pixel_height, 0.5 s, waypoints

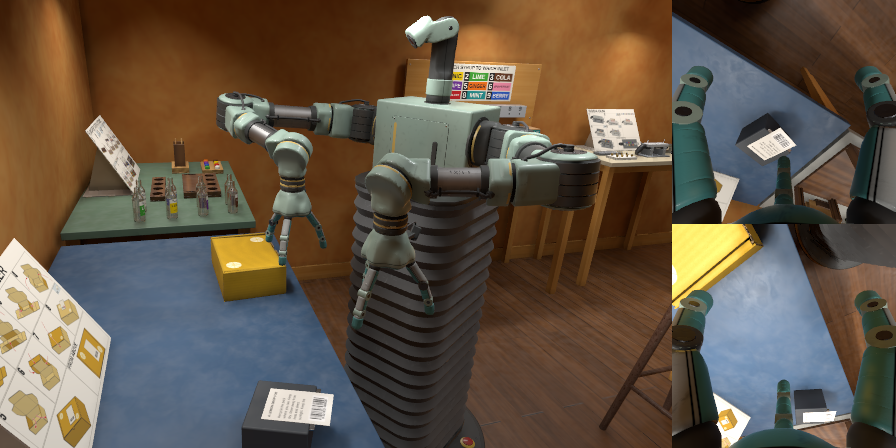R -88 477 1106, 0 100 0, 76 0 -64, 142, tips 0 -82 147, 71 41 147, -71 40 147. L 111 447 790, 2 100 3, 99 -2 -17, 142, tips 0 82 146, 71 -41 147, -71 -41 147. Base. Camera 660, 2 35 94, 100 -5 0

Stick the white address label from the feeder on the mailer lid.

R290245183500500500481t500514500i489493500m512493500 L378321191516471522480t500486500i488507500m512507500 B500500500
